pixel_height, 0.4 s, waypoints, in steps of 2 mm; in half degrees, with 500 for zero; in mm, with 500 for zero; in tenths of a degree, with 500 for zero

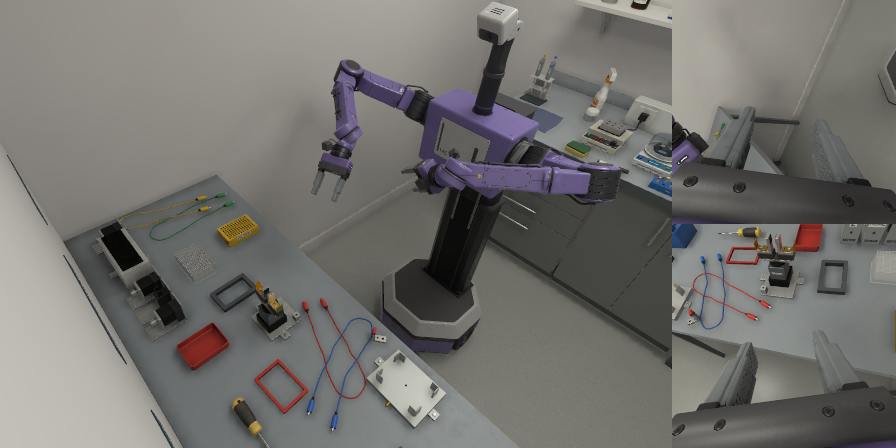R -12 822 993, -34 67 -66, -89 0 45, 60. L 264 784 1030, -38 62 68, 59 73 -34, 60. Base. Camera 1933, 2 69 72, 100 -3 0

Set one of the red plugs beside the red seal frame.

R324193555 L397177562534463434500
